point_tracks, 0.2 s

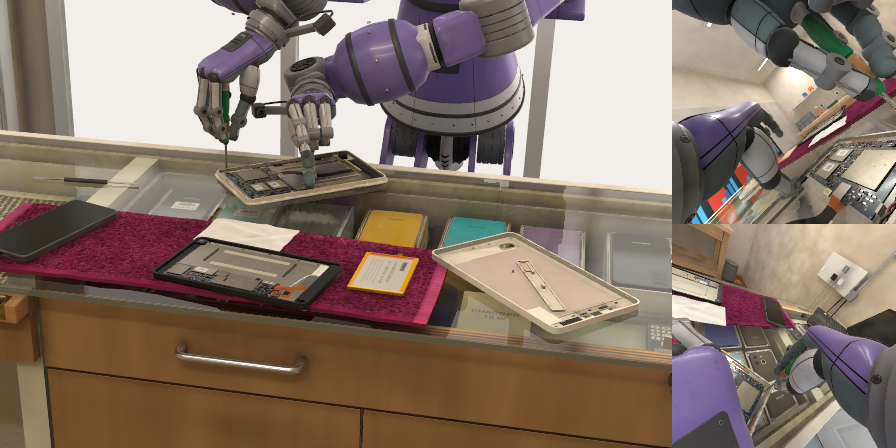R -151 -129 1501, -10 95 30, -83 9 -54, 2, tips 15 37 125, 24 55 125, 6 54 125, -10 43 56. L -38 -77 1437, 9 89 -45, 3 44 90, 46, tips 15 -6 122, 15 -90 124, 7 -44 74, -10 -40 66. Camera 538, 2 -92 -39
0: (231.6, 43.3, 1.466)
1: (232.8, 129.6, 1.508)
2: (218.4, 130.2, 1.495)
3: (0.015, 0.037, 0.125)
4: (0.024, 0.055, 0.125)
5: (0.006, 0.054, 0.125)
6: (-0.010, 0.043, 0.056)
10: (299.5, 88.7, 1.490)
11: (307.5, 176.6, 1.467)
12: (304.7, 152.0, 1.407)
13: (0.015, -0.006, 0.122)
14: (0.015, -0.090, 0.124)
15: (0.007, -0.044, 0.074)
16: (-0.010, -0.040, 0.066)

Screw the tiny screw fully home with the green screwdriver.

0: (231.4, 44.3, 1.465)
1: (232.9, 130.5, 1.508)
2: (217.6, 131.1, 1.495)
3: (0.014, 0.037, 0.125)
4: (0.024, 0.056, 0.125)
5: (0.006, 0.055, 0.125)
6: (-0.010, 0.042, 0.056)
10: (299.3, 89.8, 1.491)
11: (307.2, 178.1, 1.468)
12: (304.3, 152.6, 1.406)
13: (0.015, -0.003, 0.122)
15: (0.007, -0.043, 0.074)
